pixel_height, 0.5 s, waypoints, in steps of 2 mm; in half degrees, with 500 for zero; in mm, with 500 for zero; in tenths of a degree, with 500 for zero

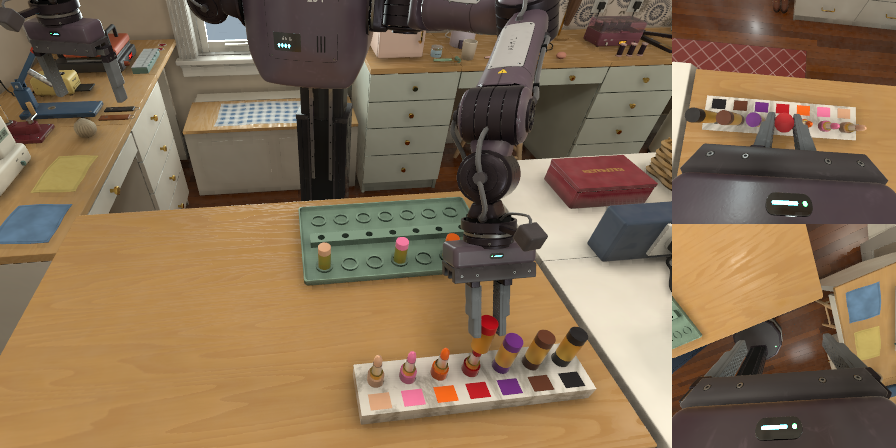R -445 317 717, 0 100 0, -98 0 18, 110. L 216 478 330, 6 85 -52, -99 0 -12, 25. Base. Camera 1500, 1 66 75, 100 -1 0

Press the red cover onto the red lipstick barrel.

R090090592500500500500 L478338492495500500475
